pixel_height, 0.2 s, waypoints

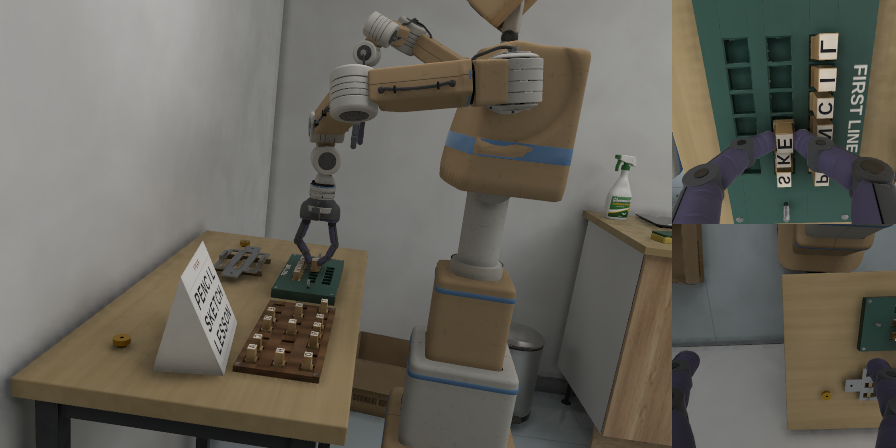R 73 136 1585, 0 100 0, -16 0 -99, 126, tips 0 -74 146, 0 74 147. L -6 391 1276, 0 100 0, -100 0 8, 9, tips 0 14 146, 0 -12 146. Base. Camera 443, 2 23 97, 99 -11 0

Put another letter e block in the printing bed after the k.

R356141307 L314259051500500500491t500496498i500504499 B500500500
